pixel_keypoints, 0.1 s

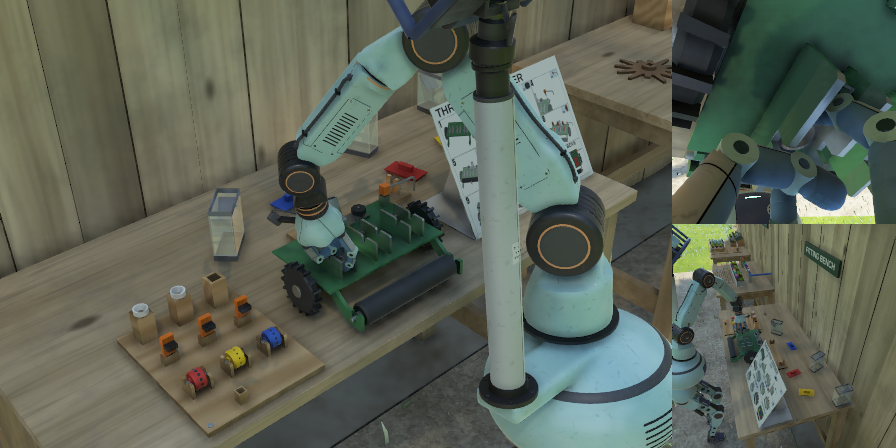R -7 75 1659, 23 68 69, 73 -59 34, 34, tips 0 29 102, 19 12 147, -21 11 147. Base. Camera 1054, -4 -84 -55

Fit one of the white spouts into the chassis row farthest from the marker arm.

R480493500488566502503548498t500500500i495499498m509499497 B500500500
